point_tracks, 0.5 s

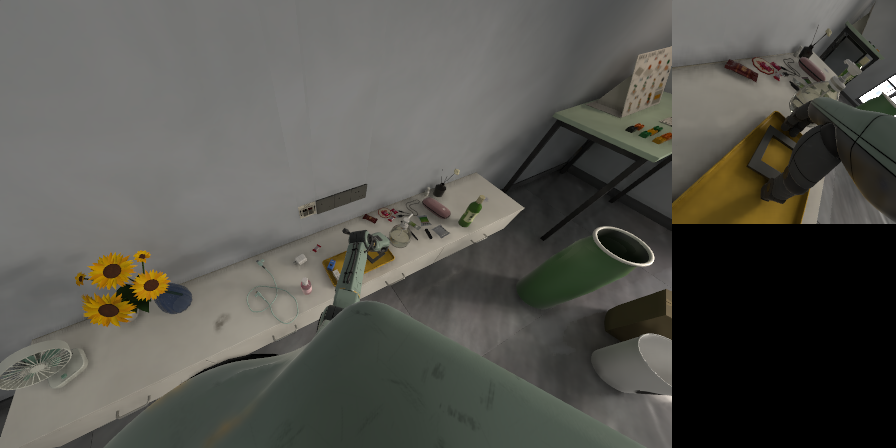R 178 130 1067, 1 62 79, 79 -49 37, 97, tips 19 -2 149, 31 114 150, 8 114 150, -13 48 80. Base. Head -59 52. Camera 940, 0 -62 -78
0: (375.7, 235.8, 0.972)
1: (363.2, 256.9, 1.045)
2: (381.1, 243.8, 1.089)
3: (0.019, -0.002, 0.149)
4: (0.031, 0.114, 0.150)
5: (0.008, 0.114, 0.150)
6: (-0.013, 0.048, 0.080)
base: (0.000, 0.000, 0.000)
head: (-1.033, 0.901)

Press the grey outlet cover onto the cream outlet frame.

0: (375.6, 236.1, 0.974)
1: (364.0, 256.5, 1.049)
2: (380.3, 244.6, 1.089)
3: (0.019, 0.003, 0.149)
4: (0.031, 0.107, 0.150)
5: (0.008, 0.109, 0.150)
6: (-0.013, 0.048, 0.079)
head: (-1.030, 0.901)
